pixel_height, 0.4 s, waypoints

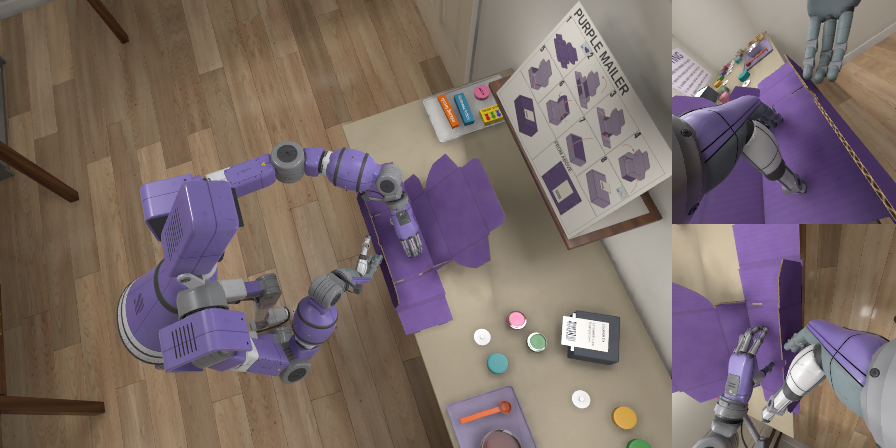R -124 1481 460, 43 12 89, 19 96 -22, 96, tips 15 -12 123, 19 101 126, 4 106 125, -13 107 121. L -40 1583 527, 2 100 -2, -36 3 93, 96, tips 17 9 123, 21 -106 124, 4 -107 126, -13 -107 122. Base. Camera 1599, -15 93 34, 99 15 0

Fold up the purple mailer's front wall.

R383243105482498499500t500500500i505500500m500501500r501500501 L401237006501501502500t499499500i500500500m501499500 B500500500
